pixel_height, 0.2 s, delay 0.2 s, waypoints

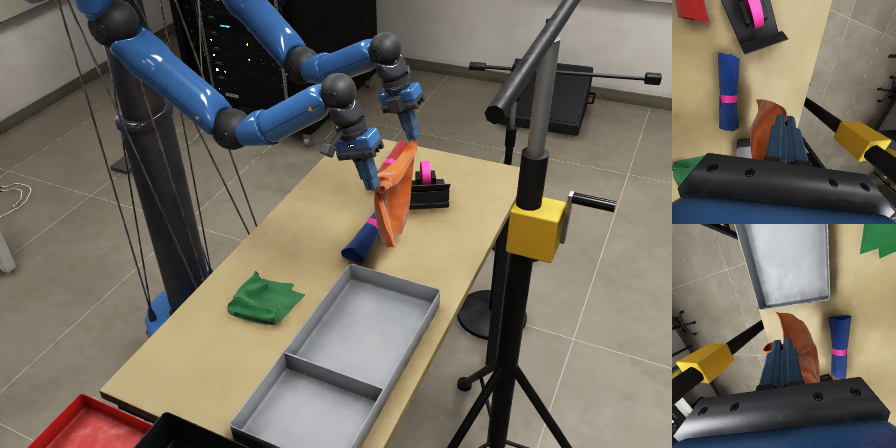R 30 864 1287, 28 95 -15, -83 32 45, 3. L 140 865 1496, 28 95 -15, 84 -32 -44, 2. Base. Camera 1165, -4 60 80, 100 6 0

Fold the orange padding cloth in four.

R371169334500500500502 L412121333500500500498 B500500500
